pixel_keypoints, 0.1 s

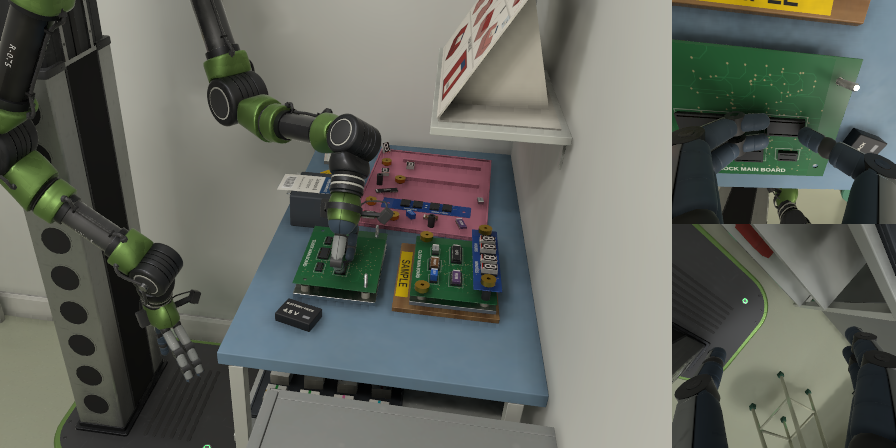R -320 276 1293, 22 91 34, 60 15 -79, 126, tips 0 -75 146, 12 74 147, -12 74 147. L 10 78 1174, -4 87 49, -18 48 -86, 27, tips 0 22 129, 12 -22 131, -12 -22 131. Base. Camera 1503, 2 -86 -51

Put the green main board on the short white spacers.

R324625500329684500358719500i500500500m500500500 L508478501503570506505557496t500483490i500515493m500513493 B500500500
